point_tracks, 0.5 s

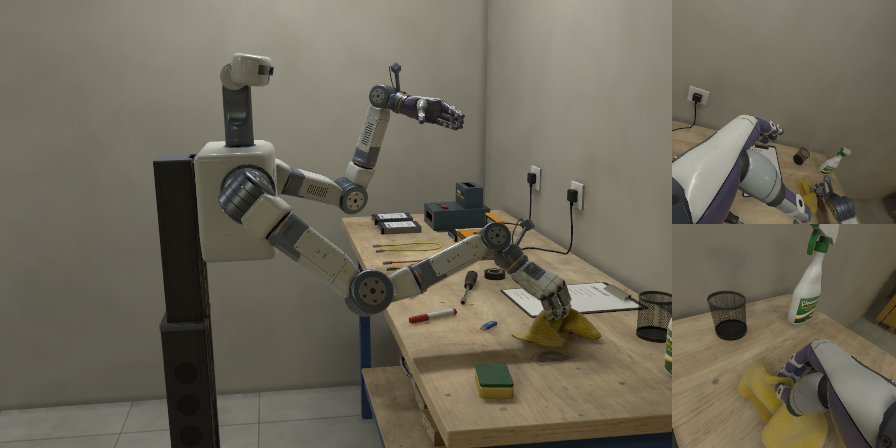R 513 197 1627, 41 81 42, 59 11 -80, 0, tips 16 45 121, 19 61 126, 4 58 125, -12 53 120, -27 55 109. L 294 -292 1959, 25 57 -78, -97 11 -22, 96, tips 15 12 123, 21 -106 124, 4 -106 125, -13 -107 122, -28 -104 102. Base. Camera 1543, -3 -97 -22
0: (541.7, 267.8, 1.577)
1: (553.1, 307.4, 1.635)
2: (560.4, 309.2, 1.619)
3: (0.016, 0.045, 0.121)
4: (0.019, 0.061, 0.126)
5: (0.004, 0.058, 0.125)
6: (-0.012, 0.053, 0.120)
7: (-0.027, 0.055, 0.109)
10: (425.4, 99.4, 2.053)
11: (420.8, 119.7, 1.946)
12: (459.7, 116.5, 1.972)
13: (0.015, 0.012, 0.123)
14: (0.021, -0.106, 0.124)
15: (0.004, -0.106, 0.125)
16: (-0.013, -0.107, 0.122)
17: (-0.028, -0.104, 0.102)
base: (0.000, 0.000, 0.000)

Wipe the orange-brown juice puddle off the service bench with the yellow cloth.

0: (541.9, 280.6, 1.583)
1: (553.4, 319.6, 1.641)
2: (560.6, 321.6, 1.625)
3: (0.019, 0.066, 0.110)
4: (0.020, 0.041, 0.118)
5: (0.004, 0.051, 0.122)
7: (-0.028, 0.055, 0.109)
10: (425.3, 99.4, 2.053)
11: (420.7, 119.7, 1.946)
12: (459.6, 116.4, 1.972)
